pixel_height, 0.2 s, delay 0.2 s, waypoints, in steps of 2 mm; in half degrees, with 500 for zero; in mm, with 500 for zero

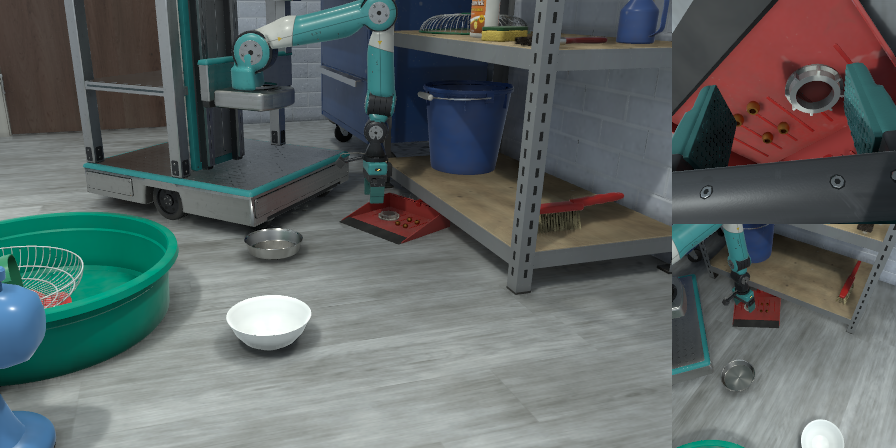R 110 523 1706, -2 100 -1, -13 0 99, 78. Camera 607, 0 34 94, 100 0 0

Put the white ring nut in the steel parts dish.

R381194037501495498500
